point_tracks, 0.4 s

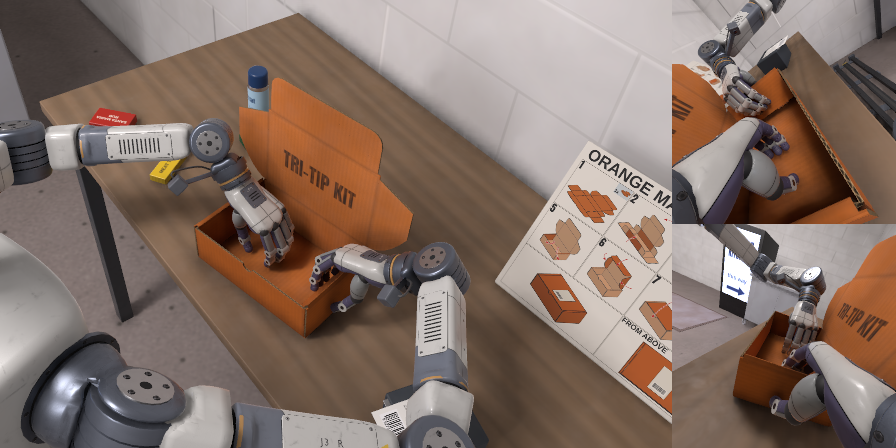R -15 120 1164, -51 61 60, -64 -74 22, 34, tips 15 23 124, 21 70 125, 4 73 125, -12 74 121, -27 72 109. L -140 52 1249, 0 74 67, -78 -42 46, 37, tips 15 -21 124, 21 -73 126, 4 -73 125, -12 -74 121, -28 -75 109. Base. Camera 1798, 7 -68 -73
0: (364.2, 252.0, 1.092)
1: (336.4, 305.7, 1.158)
2: (316.4, 281.7, 1.170)
3: (0.015, 0.023, 0.124)
4: (0.021, 0.070, 0.125)
5: (0.004, 0.073, 0.125)
6: (-0.012, 0.074, 0.121)
7: (-0.027, 0.072, 0.109)
10: (252.8, 201.5, 1.168)
11: (246.7, 244.8, 1.262)
12: (269.5, 258.5, 1.236)
13: (0.015, -0.021, 0.124)
14: (0.021, -0.073, 0.126)
15: (0.004, -0.073, 0.125)
16: (-0.012, -0.074, 0.121)
17: (-0.028, -0.075, 0.109)
base: (0.000, 0.000, 0.000)

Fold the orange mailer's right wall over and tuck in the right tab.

0: (356.7, 257.1, 1.115)
1: (330.7, 311.0, 1.176)
2: (318.4, 298.6, 1.185)
3: (0.016, 0.033, 0.123)
4: (0.021, 0.063, 0.124)
5: (0.004, 0.067, 0.125)
7: (-0.027, 0.071, 0.109)
10: (252.4, 204.6, 1.175)
11: (245.6, 247.5, 1.269)
12: (269.9, 262.0, 1.241)
13: (0.015, -0.018, 0.125)
